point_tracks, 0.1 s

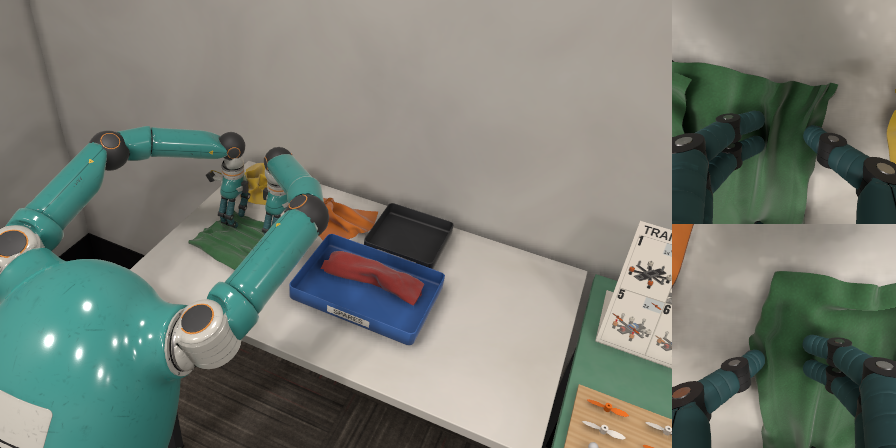R -154 24 1761, -5 77 63, -45 55 -70, 31, tips 0 -25 145, 12 23 146, -12 23 146. L -278 -19 1803, -4 77 64, 44 -56 70, 32, tips 0 25 146, 12 -24 147, -12 -24 146. Base. Camera 1163, 5 -77 -64
0: (278.2, 196.8, 1.685)
1: (283.4, 226.7, 1.779)
2: (273.7, 237.2, 1.743)
3: (0.000, -0.025, 0.145)
4: (0.012, 0.023, 0.146)
5: (-0.012, 0.023, 0.146)
10: (232.9, 181.2, 1.727)
11: (240.5, 211.0, 1.821)
12: (230.3, 221.2, 1.785)
13: (0.000, 0.025, 0.146)
14: (0.012, -0.024, 0.147)
15: (-0.012, -0.024, 0.146)
base: (0.000, 0.000, 0.000)

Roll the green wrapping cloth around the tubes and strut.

0: (278.2, 198.0, 1.688)
1: (283.5, 227.8, 1.782)
2: (273.7, 238.4, 1.745)
4: (0.012, 0.024, 0.146)
5: (-0.012, 0.024, 0.146)
10: (233.0, 182.7, 1.730)
11: (240.6, 212.3, 1.824)
12: (230.4, 222.5, 1.788)
13: (0.000, 0.025, 0.145)
